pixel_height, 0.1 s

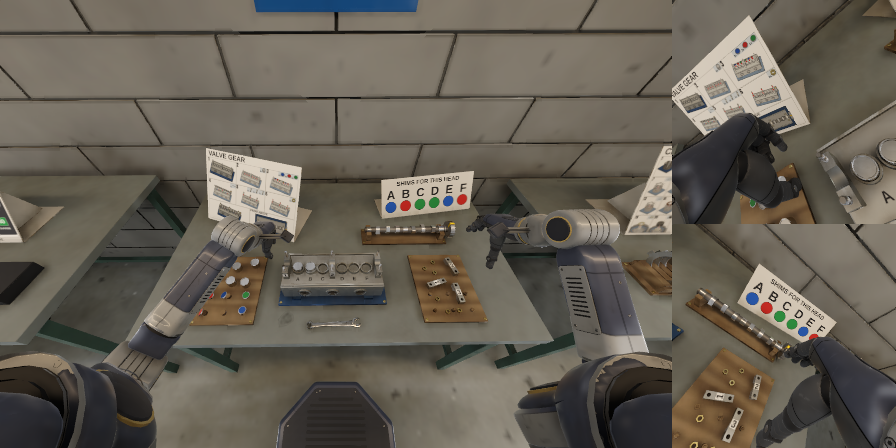R 390 495 355, 0 100 0, 0 0 100, 96, tips 15 -12 123, 21 106 124, 4 106 125, -13 107 122, -28 104 102. L -203 581 407, -1 100 0, 1 0 -100, 25, tips 15 -19 124, 15 -75 126, 6 -43 74, -10 -40 66, -22 -39 59. Base. Head 0 49. Camera 742, 0 75 66, 100 0 0

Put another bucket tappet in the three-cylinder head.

R479244247500500500500 L260249133500500500499t500500500m500500500r500500500l500500500 B500500500
